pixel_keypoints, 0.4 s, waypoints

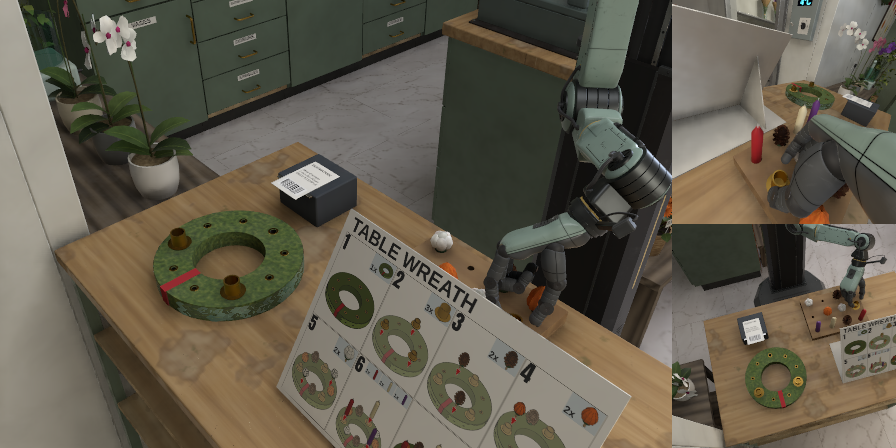R 278 133 1023, -14 96 25, -93 -21 29, 24, tips 19 26 148, 20 86 150, 8 52 89, -14 49 80. Camera 810, -1 -79 -61

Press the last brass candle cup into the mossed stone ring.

R692533514691647513661635514t500501500i499500500m500500500r500500500
